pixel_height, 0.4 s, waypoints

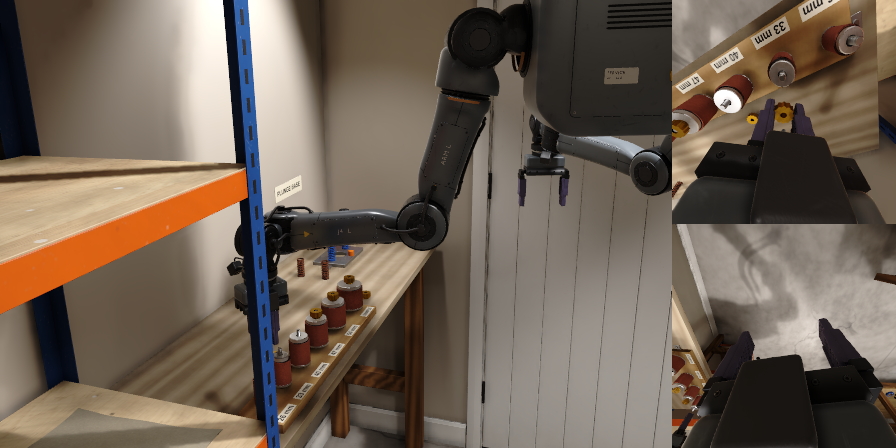R 533 412 1596, 0 100 0, 99 0 -10, 94. L -164 558 1128, 0 100 0, -85 0 -53, 27. Base. Camera 668, -1 27 96, 100 4 0

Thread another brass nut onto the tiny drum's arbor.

R541200256 L261341124500403500488
